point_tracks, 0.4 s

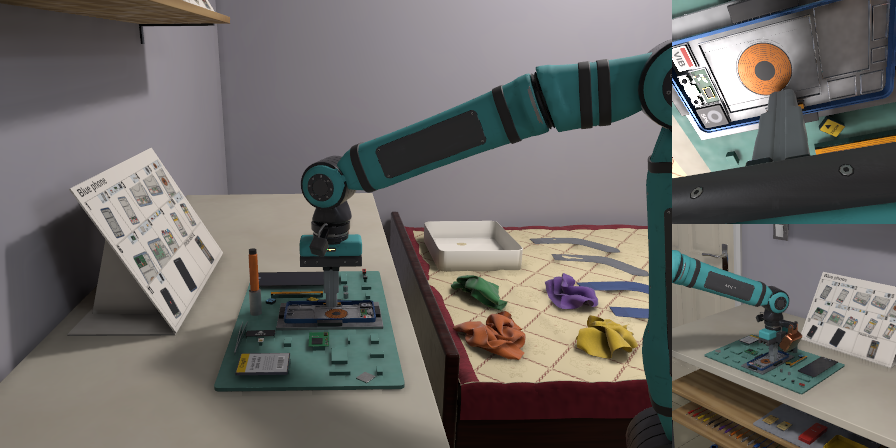R -8 141 1079, 1 96 28, -100 1 0, 0. Base. Camera 1274, -1 -96 -29
0: (329.8, 237.2, 1.045)
1: (335.9, 298.3, 1.079)
2: (325.2, 298.4, 1.079)
base: (0.000, 0.000, 0.000)

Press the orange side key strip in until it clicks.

0: (330.0, 242.1, 1.047)
1: (336.1, 303.0, 1.081)
2: (325.4, 303.1, 1.081)
